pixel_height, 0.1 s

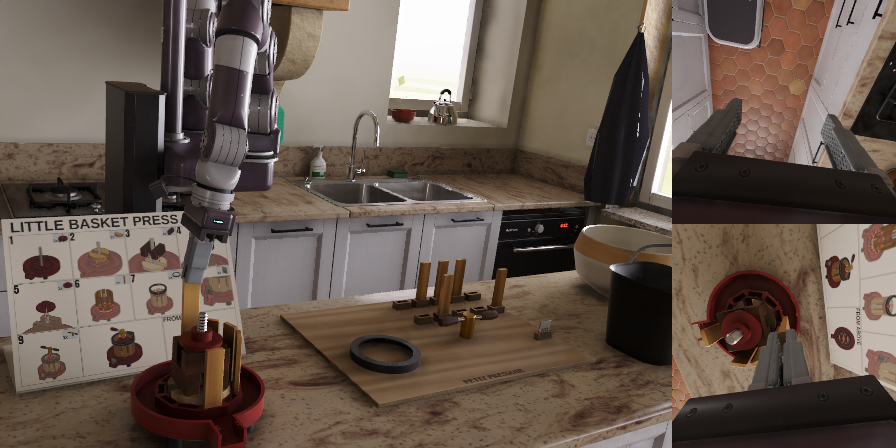R -203 399 1086, -17 98 -9, -51 -1 86, 8. L -357 270 2091, 0 100 0, -50 0 87, 94. Base. Camera 623, 2 26 97, 100 -10 0

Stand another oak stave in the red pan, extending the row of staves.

R187296188499500500492 L209120354500500500500 B500500500
